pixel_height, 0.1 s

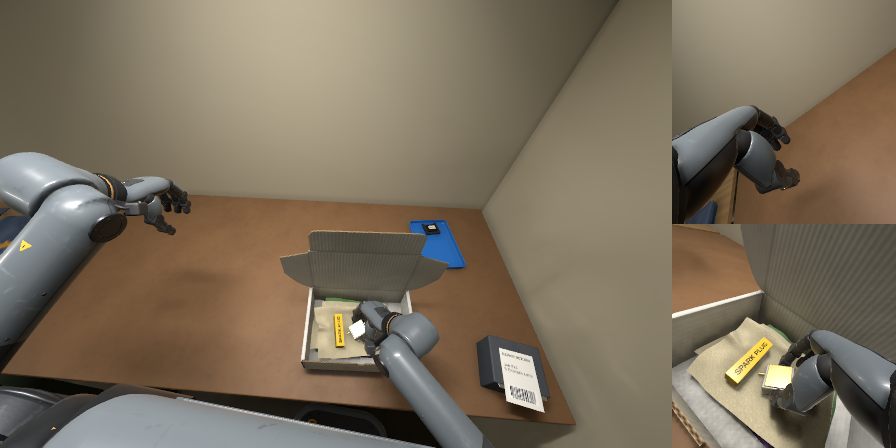R 68 706 229, -27 95 -12, -25 6 97, 14, tips 17 24 123, 25 64 124, 6 45 63, -14 42 57. L -346 386 355, 0 100 8, -4 8 -100, 40, tips 17 -19 124, 26 -75 125, 6 -75 125, -15 -75 121. Base. Head 9 49. Camera 746, 0 75 66, 100 0 0

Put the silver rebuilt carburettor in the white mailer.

R359328037500500500486t502511498i499490497m500500500r500500500 L175217360500500500501t500499500i500501500m500501500r500500500 B500500500
